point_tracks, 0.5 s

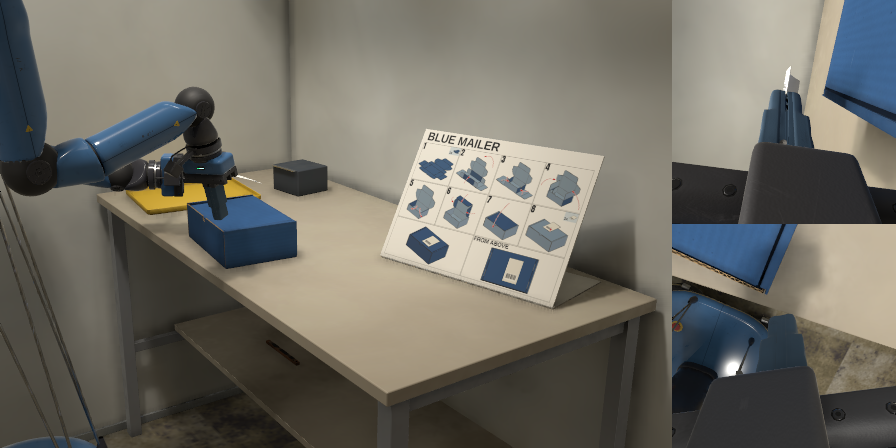R -234 -24 1583, 15 89 44, 89 7 -45, 0. L -289 -116 1862, 99 0 12, -3 96 27, 0. Base. Camera 574, 0 -96 -29
0: (205.7, 156.1, 1.530)
1: (214.9, 210.7, 1.587)
2: (223.1, 211.3, 1.578)
10: (162.0, 173.9, 1.848)
11: (213.5, 178.4, 1.865)
12: (213.4, 170.0, 1.860)
base: (0.000, 0.000, 0.000)

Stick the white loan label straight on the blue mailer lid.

0: (237.7, 144.3, 1.603)
1: (241.7, 197.1, 1.660)
2: (251.1, 195.7, 1.662)
10: (164.7, 185.0, 1.758)
11: (218.1, 192.7, 1.763)
12: (218.3, 184.1, 1.757)
